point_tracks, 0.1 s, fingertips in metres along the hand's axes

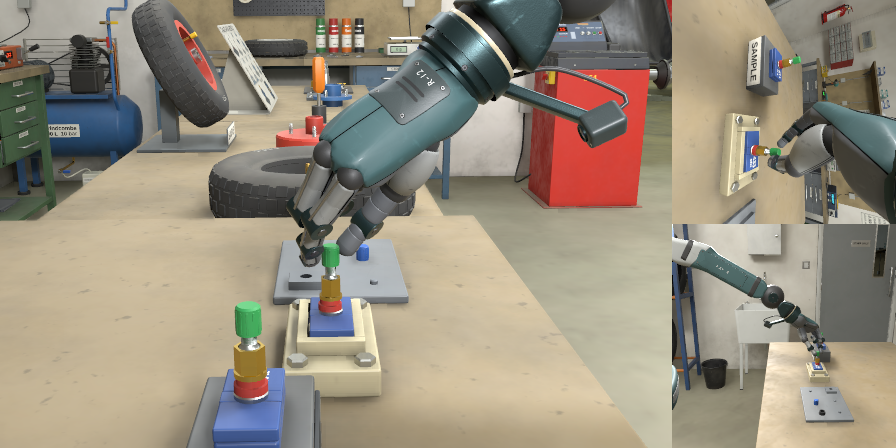R -3 13 528, -36 71 61, -74 18 -65, 8, tips 16 31 125, 16 64 126, 6 43 71. Camera 240, -1 -96 -26
0: (402.7, 101.0, 0.456)
1: (346.0, 238.5, 0.537)
2: (315.9, 246.4, 0.519)
3 thumb: (0.016, 0.031, 0.125)
4 index: (0.016, 0.064, 0.126)
5 middle: (0.006, 0.043, 0.071)

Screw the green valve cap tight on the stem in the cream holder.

0: (403.0, 101.9, 0.456)
1: (345.9, 239.2, 0.537)
2: (316.2, 247.0, 0.520)
3 thumb: (0.015, 0.031, 0.125)
4 index: (0.016, 0.063, 0.126)
5 middle: (0.006, 0.043, 0.073)
